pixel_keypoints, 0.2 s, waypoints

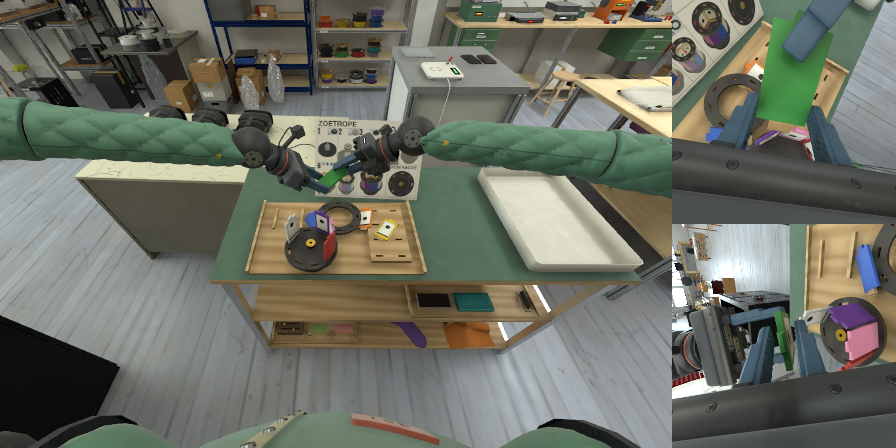R 13 -147 706, -82 25 52, 58 37 73, 22. L -40 -113 714, 70 26 67, 34 70 -63, 51. Base. Head 0 48. Camera 745, 0 -66 -75

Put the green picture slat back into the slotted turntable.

R541393504498413503506425503 L448410500487447504481427496 B500500500 E500500
